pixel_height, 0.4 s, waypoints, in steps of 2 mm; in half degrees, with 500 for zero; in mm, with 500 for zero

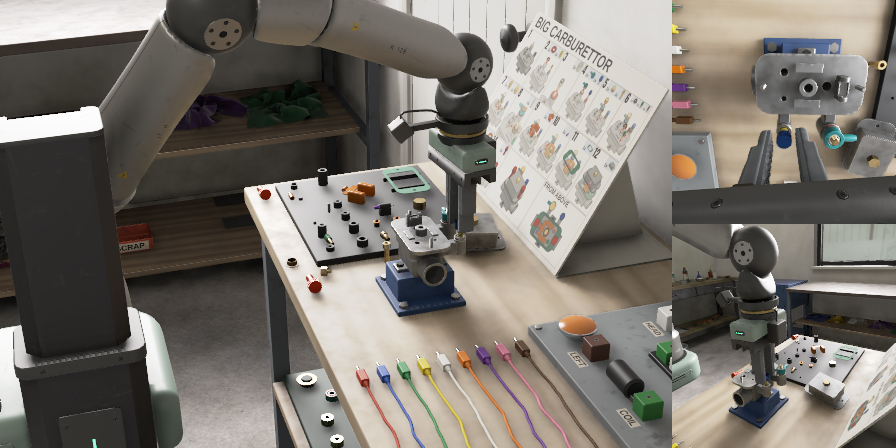R 148 677 1384, 0 100 0, -36 0 93, 22. Camera 1649, -2 44 90, 100 3 0

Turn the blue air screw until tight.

R459218486500506500493
